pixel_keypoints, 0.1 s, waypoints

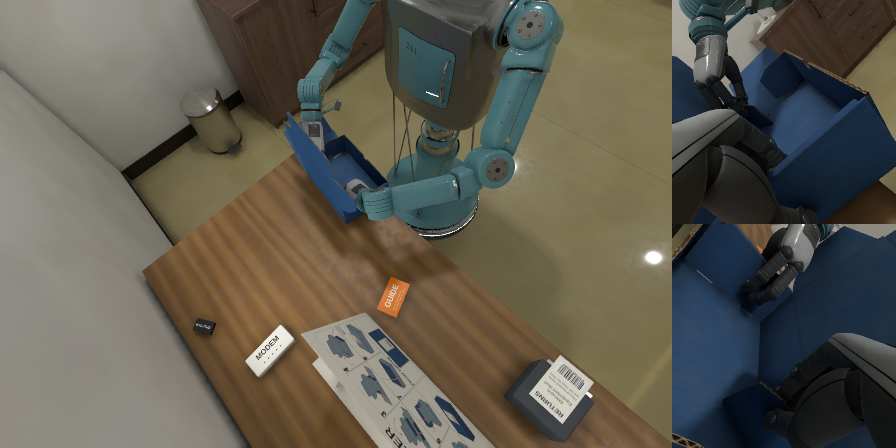R -64 -197 1140, -7 61 79, 8 80 -60, 0, tips 15 39 123, 21 51 125, 5 49 123. L 71 -67 1075, 7 36 93, 57 75 -33, 30, tips 16 -17 124, 21 -57 125, 4 -67 125. Base. Camera 960, -14 -46 -88

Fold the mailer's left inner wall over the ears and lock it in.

R481366504480407504481414504t503531484i499478488m500492495 L522440499528478498516457501t498501500i500499500m500499500 B500500500
